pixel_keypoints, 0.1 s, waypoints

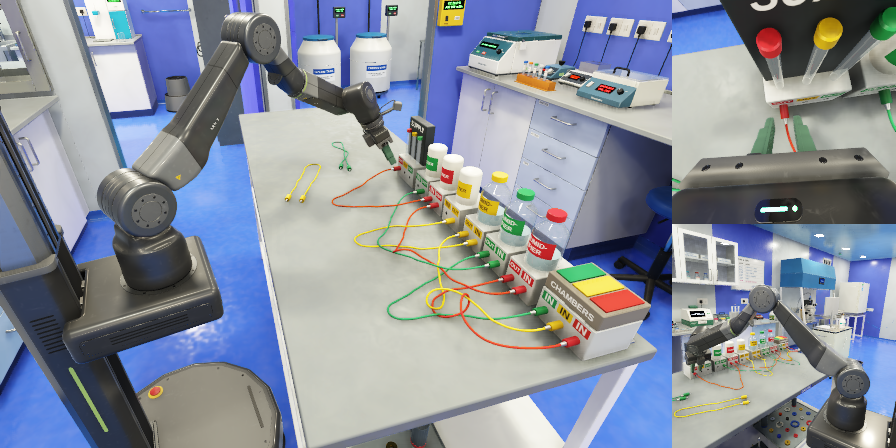R 174 -210 1238, 47 70 54, 20 52 -83, 27. Base. Camera 547, -2 -85 -53

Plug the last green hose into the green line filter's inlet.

R527340517543388503541395503 B500500500
